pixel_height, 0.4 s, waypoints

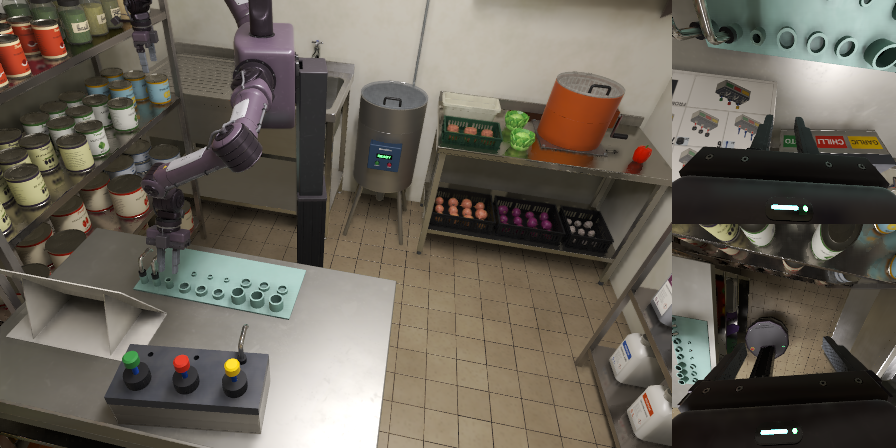R -656 605 1638, 0 100 0, -9 0 100, 110. L -436 939 916, -6 92 -38, 99 0 -15, 30. Base. Camera 1109, 4 63 78, 100 -6 0

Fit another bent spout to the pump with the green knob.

R149062503 L150254133499504500500 B500500500
